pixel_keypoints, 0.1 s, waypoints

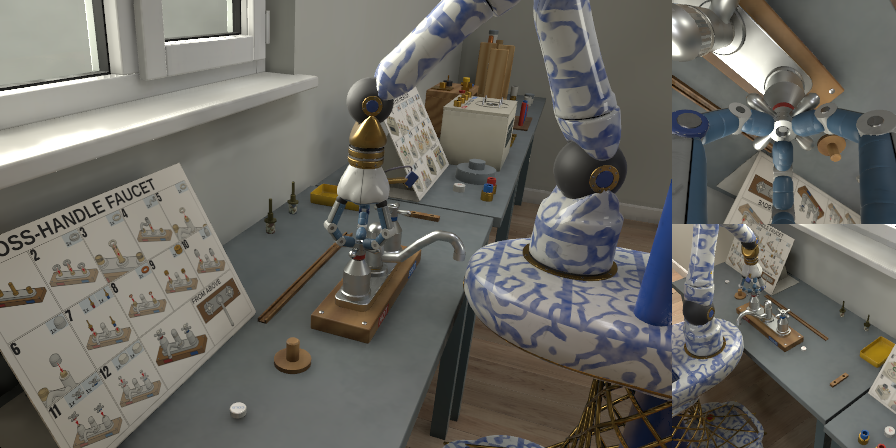R 41 37 992, -5 92 40, -15 39 -91, 18, tips 0 -18 132, 14 8 132, -15 7 133. Base. Camera 556, 5 -92 -38

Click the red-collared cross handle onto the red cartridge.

R527431500523524493522533506t500501499i498499499m502499499 B500500500
